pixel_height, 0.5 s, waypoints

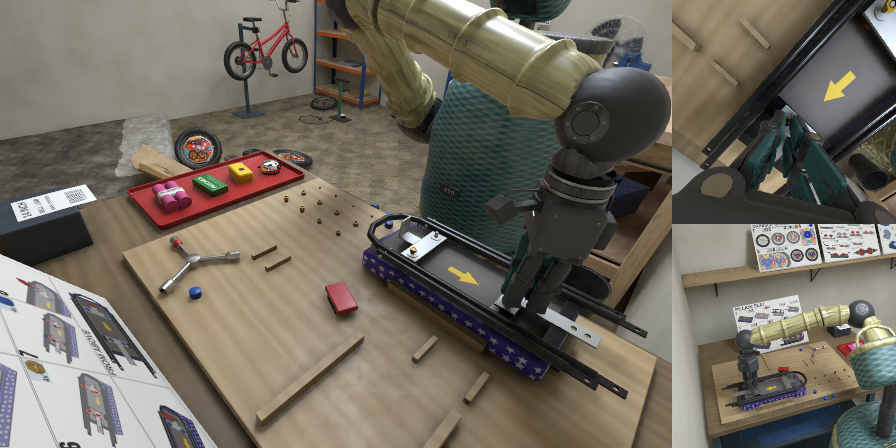R 264 321 329, 1 100 -1, 32 0 95, 9. Camera 415, 3 56 83, 100 -5 0

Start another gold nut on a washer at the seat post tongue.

R524294094500541500498
